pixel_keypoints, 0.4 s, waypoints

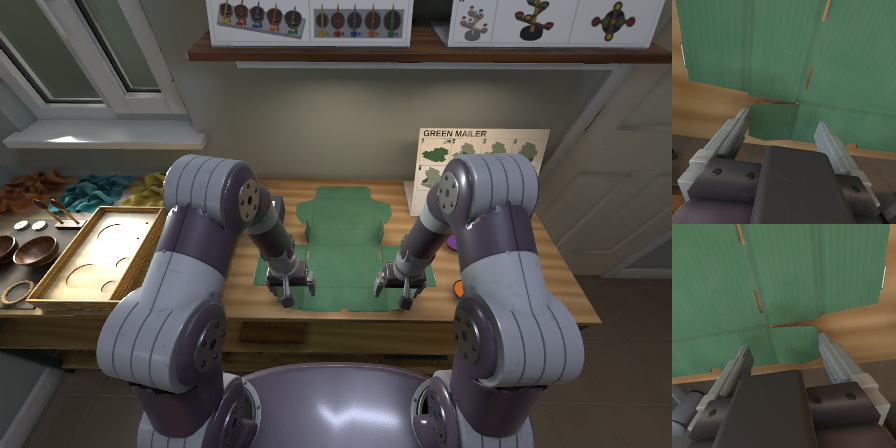R 167 189 769, -4 61 79, 100 4 2, 94. L -117 186 771, 5 61 79, 100 -2 -4, 94. Base. Head 0 50. Camera 748, 0 -64 -77

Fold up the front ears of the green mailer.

R564555450526584443566591463 L455553449491583442450589462 B500500500
